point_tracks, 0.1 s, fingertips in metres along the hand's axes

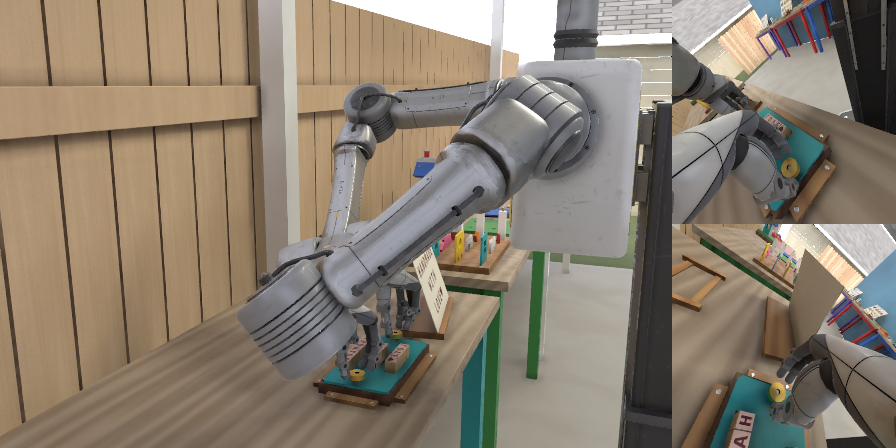R 124 212 1332, 1 98 20, 63 -16 76, 38, tips 14 24 134, 25 78 136, 7 78 135, -11 43 71. L 37 254 1144, 1 98 20, -69 15 -71, 37, tips 14 -24 134, 25 -78 135, 7 -78 135, -11 -44 71. Base. Camera 543, -1 -98 -21
0: (395.0, 269.5, 1.308)
1: (386.6, 329.3, 1.310)
2: (402.2, 321.4, 1.354)
3 thumb: (0.014, 0.024, 0.134)
4 index: (0.025, 0.078, 0.136)
5 middle: (0.007, 0.078, 0.135)
6 ring: (-0.011, 0.043, 0.071)
10: (355.4, 301.0, 1.121)
11: (344.7, 370.3, 1.124)
12: (366.2, 360.5, 1.164)
13 thumb: (0.014, -0.024, 0.134)
14 index: (0.025, -0.078, 0.135)
15 middle: (0.007, -0.078, 0.135)
16 ring: (-0.011, -0.044, 0.071)
base: (0.000, 0.000, 0.000)

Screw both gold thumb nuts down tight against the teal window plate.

0: (395.0, 272.7, 1.308)
1: (392.1, 333.3, 1.306)
2: (396.4, 323.4, 1.360)
4 index: (0.026, 0.077, 0.136)
6 ring: (-0.011, 0.043, 0.072)
10: (356.2, 305.0, 1.120)
11: (351.5, 375.6, 1.119)
12: (360.8, 362.3, 1.172)
